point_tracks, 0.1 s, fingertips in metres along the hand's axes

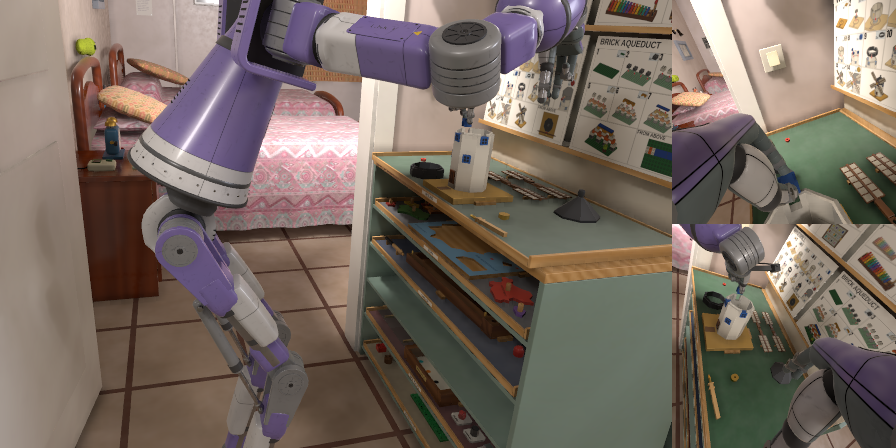R 397 -245 1025, -5 94 35, 47 -28 83, 96, tips 15 -10 124, 23 105 125, 7 105 126, -10 40 66. L 354 -287 1471, 25 80 55, 28 48 -83, 3, tips 15 -35 124, 16 -62 126, 6 -44 67, -10 -41 60. Base. Camera 1235, 5 -94 -35
0: (558.2, 25.2, 0.984)
1: (541.1, 95.7, 0.977)
2: (550.4, 90.5, 1.074)
3 thumb: (0.015, -0.010, 0.124)
4 index: (0.023, 0.105, 0.125)
5 middle: (0.007, 0.105, 0.126)
6 ring: (-0.010, 0.040, 0.066)
10: (460.7, 74.7, 1.405)
11: (468.2, 118.1, 1.461)
12: (464.2, 115.4, 1.480)
13 thumb: (0.015, -0.035, 0.124)
14 index: (0.016, -0.062, 0.126)
15 middle: (0.006, -0.044, 0.067)
16 ring: (-0.010, -0.041, 0.060)
base: (0.000, 0.000, 0.000)

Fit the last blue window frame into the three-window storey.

0: (558.3, 25.1, 0.984)
1: (541.2, 95.6, 0.977)
2: (550.4, 90.5, 1.073)
10: (460.9, 77.3, 1.407)
11: (467.9, 120.5, 1.465)
12: (464.2, 118.1, 1.481)
13 thumb: (0.017, -0.042, 0.122)
14 index: (0.016, -0.056, 0.124)
